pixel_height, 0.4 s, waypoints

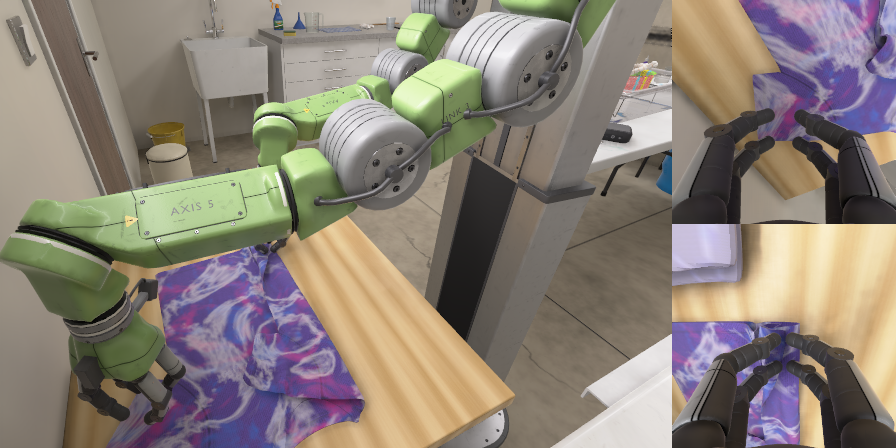R -145 487 635, -14 99 -7, 89 16 43, 4, tips 18 -10 147, 18 10 147, -18 10 147, -18 -10 147. L -246 462 264, -1 100 0, 99 0 -11, 21, tips 18 19 147, 18 -18 147, -18 -19 147, -18 18 147. Base. Camera 518, 1 57 82, 100 -1 0

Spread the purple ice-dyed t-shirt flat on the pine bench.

R267246020500500500499t500500500i500500500m500500500r500499500 L125409055500499500501t500501500i500500500m500500500r500500500 B500500500
